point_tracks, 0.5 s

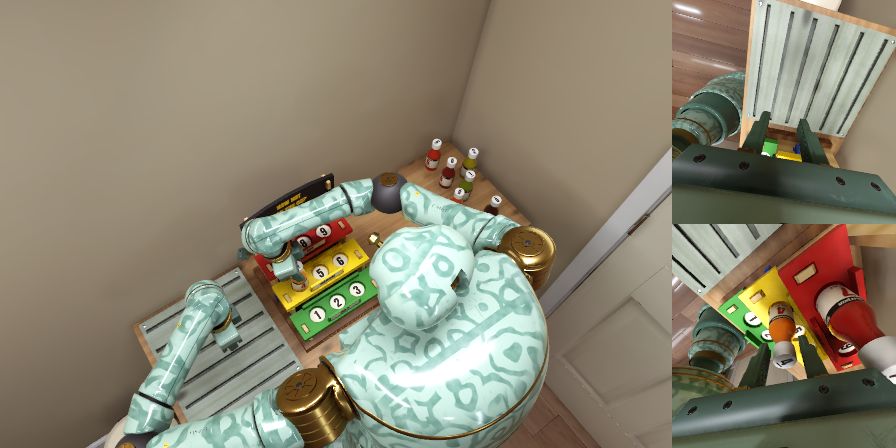R -95 111 1315, 29 41 86, -24 -84 48, 40. L -247 259 1217, 2 50 87, -56 -71 42, 39. Base. Camera 2168, -1 -49 -87
0: (278.0, 249.9, 1.211)
1: (299.0, 278.7, 1.300)
2: (294.1, 257.3, 1.329)
10: (215.8, 318.2, 1.113)
11: (221.0, 326.0, 1.230)
12: (233.2, 346.5, 1.205)
base: (0.000, 0.000, 0.000)

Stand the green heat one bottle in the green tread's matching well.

0: (277.0, 238.2, 1.176)
1: (297.8, 269.0, 1.265)
2: (293.1, 247.2, 1.294)
10: (215.8, 318.2, 1.113)
11: (221.0, 326.0, 1.229)
12: (233.2, 346.5, 1.205)
